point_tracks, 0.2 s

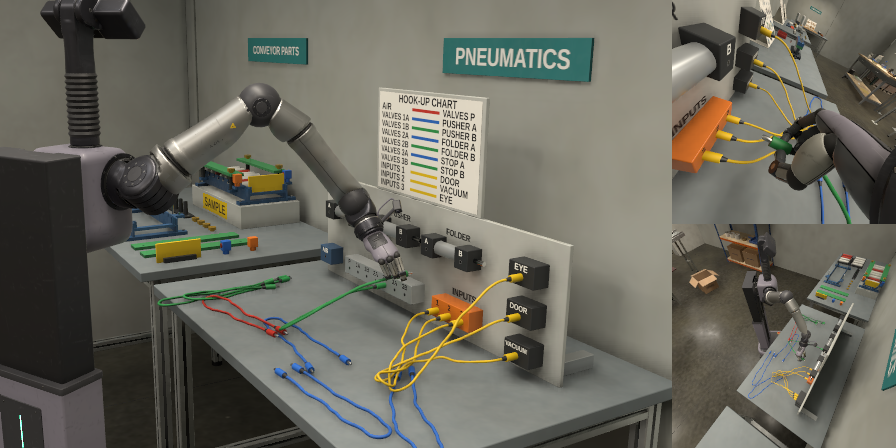R 140 120 1662, 40 87 29, 19 23 -95, 2, tips 13 28 89, 16 48 92, 5 38 53, -8 36 47. Base. Camera 1488, 1 -97 -23
0: (379.0, 230.4, 1.628)
1: (399.0, 277.7, 1.673)
2: (401.8, 280.8, 1.652)
3: (0.013, 0.028, 0.089)
4: (0.016, 0.048, 0.092)
5: (0.005, 0.038, 0.053)
6: (-0.008, 0.036, 0.047)
base: (0.000, 0.000, 0.000)

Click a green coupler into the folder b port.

0: (395.7, 222.2, 1.566)
1: (411.4, 271.9, 1.617)
2: (415.8, 274.5, 1.598)
3: (0.015, 0.039, 0.084)
4: (0.017, 0.036, 0.085)
